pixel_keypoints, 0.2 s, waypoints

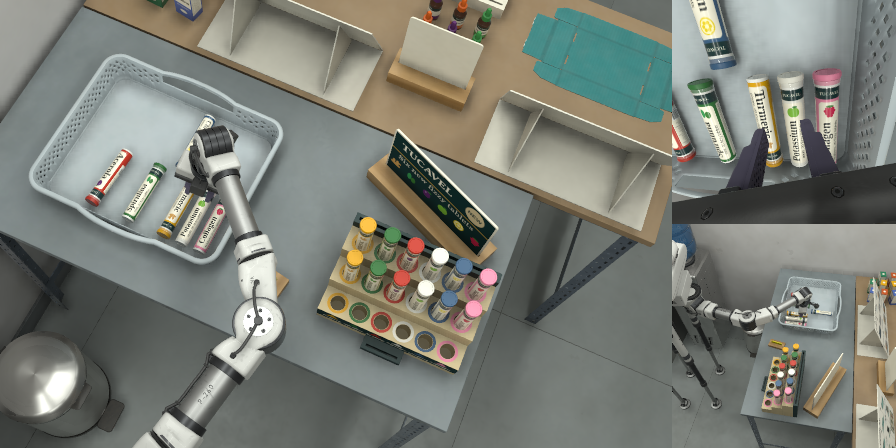R -296 -68 1670, -28 37 89, 92 38 13, 35. Base. Camera 2494, 7 -37 -93

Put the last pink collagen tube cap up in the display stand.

R378420503365453505388469500 B500500500
